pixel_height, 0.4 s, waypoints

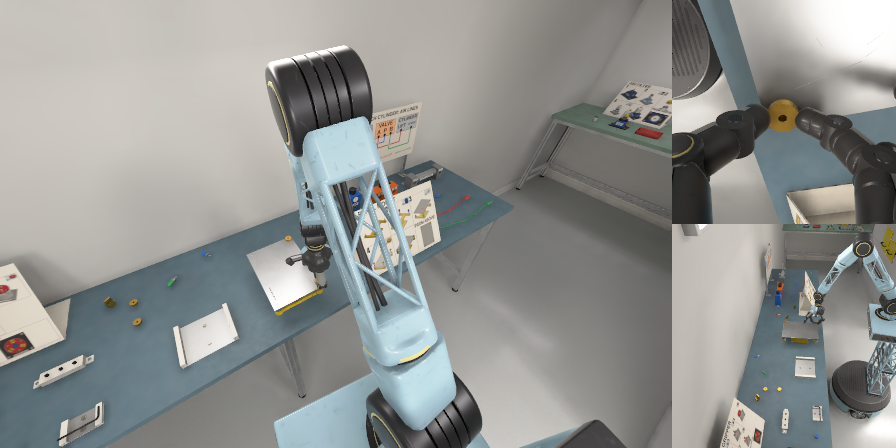R -65 805 581, 0 100 0, -30 0 95, 20, tips 0 -24 175, 30 95 176, 0 19 177, -30 95 176. Base. Camera 927, 0 67 74, 100 0 0

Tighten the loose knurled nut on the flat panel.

R318278122500607499485t500511496i500500500m500485495r500500500 B500500500
